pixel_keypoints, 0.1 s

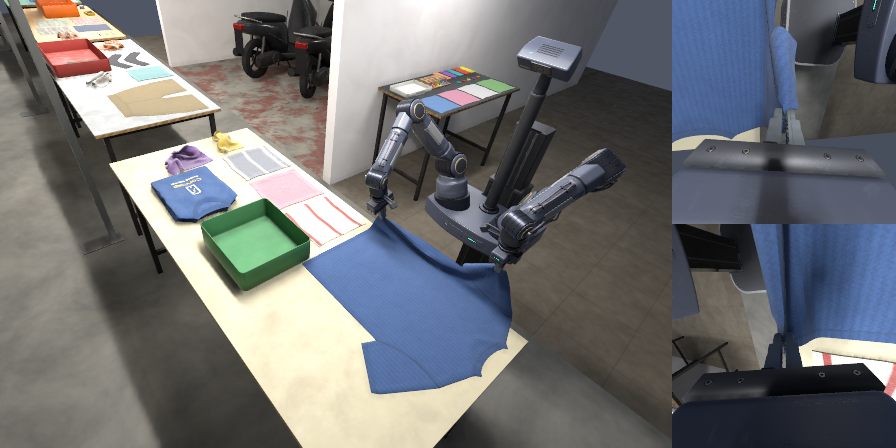R 199 -38 1570, 20 58 79, -74 61 -26, 4. L 554 149 1247, 9 66 75, 76 -53 37, 5. Base. Camera 1045, 8 -76 -64

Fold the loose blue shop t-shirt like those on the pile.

R539461496545485495543487498 L665536486660563489654573487 B500500500
